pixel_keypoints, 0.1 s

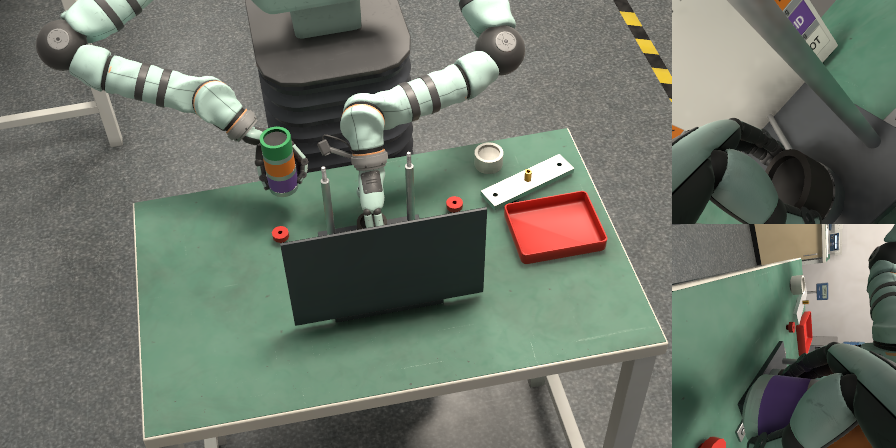R -99 -82 1940, 20 96 19, 98 -21 1, 49, tips 12 7 105, 18 69 105, 3 68 105. L 66 2 1898, 8 66 75, -16 -73 66, 49, tips 13 -8 105, 18 -69 105, 3 -69 105. Base. Camera 1479, -8 -66 -75

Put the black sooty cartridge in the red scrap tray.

R433340500433437500461429500t501523497i499485498m500492498 L530423496531475493537507498t501478497i499514498m500509498 B500500500
